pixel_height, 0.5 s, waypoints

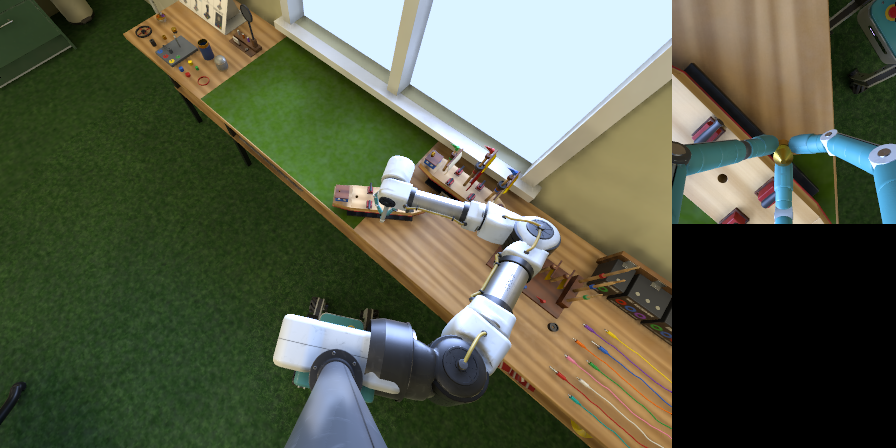R 173 1037 440, 0 100 -1, -98 0 -20, 10, tips 0 -12 199, 10 6 199, -10 6 199. Base. Camera 1194, 0 93 36, 100 0 0

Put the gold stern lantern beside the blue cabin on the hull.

R346188166501500500490t500505499i495496498m506496498 B500500500
